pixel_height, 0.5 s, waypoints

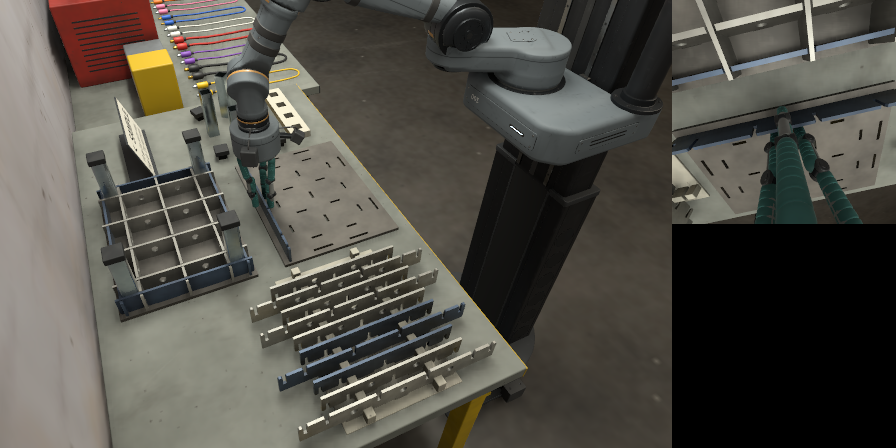R -165 747 854, 0 100 0, -82 0 57, 24. Base. Camera 783, 0 70 72, 100 0 0

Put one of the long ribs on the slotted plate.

R264187086500512500500
